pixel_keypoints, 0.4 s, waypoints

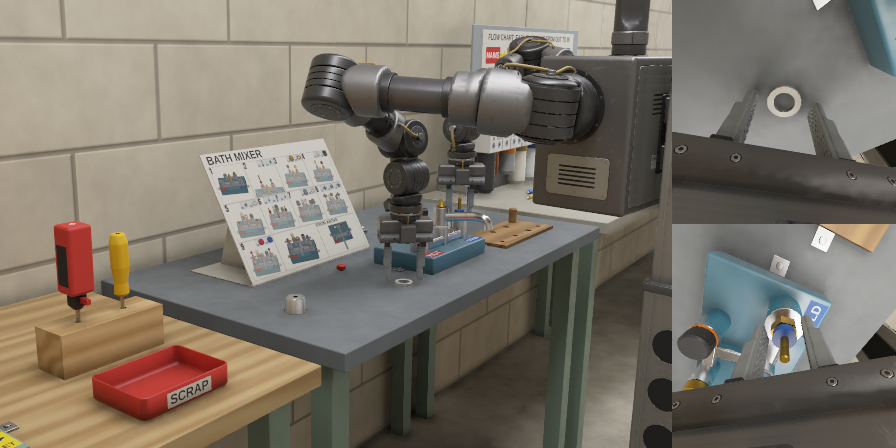R 300 -27 1872, 0 98 22, 100 1 -5, 37. L 144 105 1630, -1 97 23, 100 -1 8, 56. Base. Camera 1304, 1 -98 -22

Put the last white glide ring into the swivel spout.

R623409500608482500634482500 L568497501584579501549580501 B500500500
